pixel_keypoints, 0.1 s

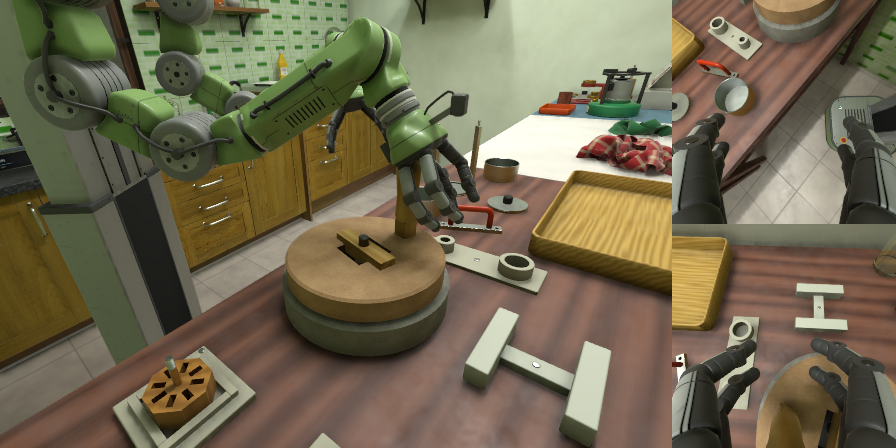R 172 -24 496, 51 86 6, -59 40 -71, 60, tips 18 -38 147, 18 38 147, -18 38 147, -18 -38 146. L 58 -213 865, 16 98 -11, -98 17 12, 126, tips 18 74 147, 18 -74 147, -18 -74 147, -18 74 147. Base. Camera 366, -5 -89 -45

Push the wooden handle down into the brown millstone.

R573382513622472514602504509t500500500i500500500m500500500r500501500 L514309500 B500500500
